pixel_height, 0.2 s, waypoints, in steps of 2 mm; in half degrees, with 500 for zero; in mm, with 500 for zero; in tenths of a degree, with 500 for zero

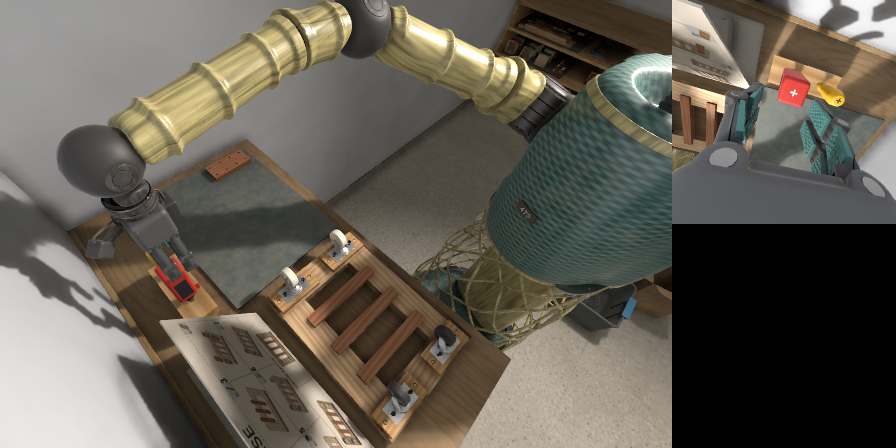R -260 521 281, 0 100 0, -72 1 70, 60. Base. Camera 1652, 6 81 58, 100 -8 0

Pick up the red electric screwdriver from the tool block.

R160258563500500502501 B500500500
